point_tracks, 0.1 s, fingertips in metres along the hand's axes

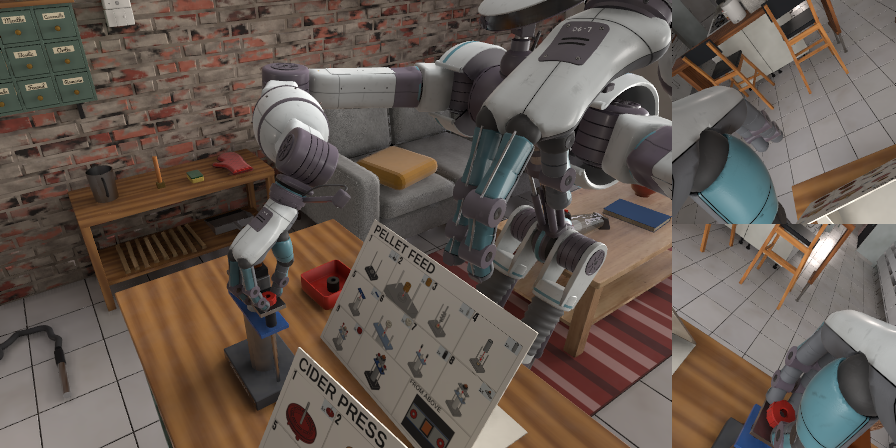R -123 126 869, 3 87 50, -81 31 -49, 15, tips 15 36 153, 35 70 154, 9 72 154. L 156 -4 426, 3 86 51, 76 -35 55, 119, tips 21 14 152, 30 -130 154, 6 -130 154. Base. Camera 793, -3 -86 -51
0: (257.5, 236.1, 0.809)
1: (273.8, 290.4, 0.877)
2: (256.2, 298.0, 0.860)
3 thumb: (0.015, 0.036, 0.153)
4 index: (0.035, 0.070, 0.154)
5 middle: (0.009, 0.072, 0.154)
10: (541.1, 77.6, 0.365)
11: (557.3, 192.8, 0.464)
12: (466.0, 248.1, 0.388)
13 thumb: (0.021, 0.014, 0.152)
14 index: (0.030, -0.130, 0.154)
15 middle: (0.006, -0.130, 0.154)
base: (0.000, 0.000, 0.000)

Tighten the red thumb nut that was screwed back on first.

0: (257.4, 235.9, 0.809)
1: (270.4, 292.5, 0.872)
2: (259.3, 295.7, 0.865)
3 thumb: (0.027, 0.068, 0.142)
4 index: (0.031, 0.055, 0.148)
5 middle: (0.008, 0.058, 0.147)
10: (541.4, 78.4, 0.365)
11: (557.5, 193.4, 0.463)
12: (466.2, 248.8, 0.388)
